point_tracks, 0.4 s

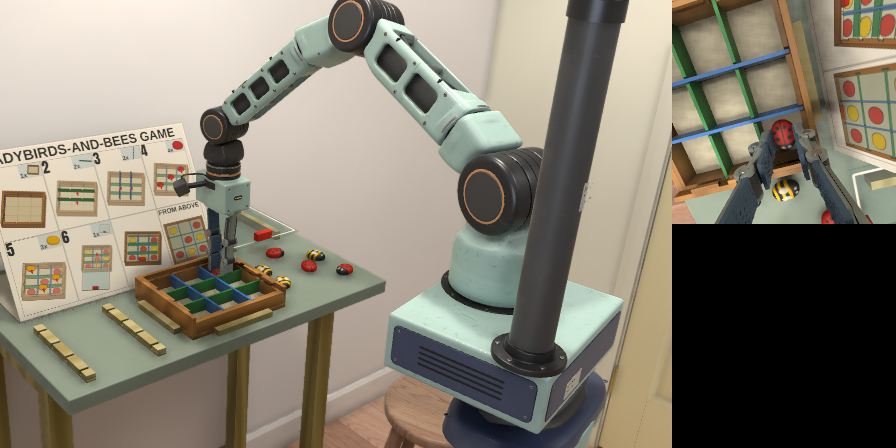R -224 76 1564, -8 92 39, -68 -33 65, 25. Camera 731, 8 -92 -38
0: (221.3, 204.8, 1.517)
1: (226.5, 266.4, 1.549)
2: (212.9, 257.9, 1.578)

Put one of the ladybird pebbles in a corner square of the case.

0: (221.3, 204.3, 1.517)
1: (228.9, 267.4, 1.544)
2: (210.6, 256.0, 1.583)
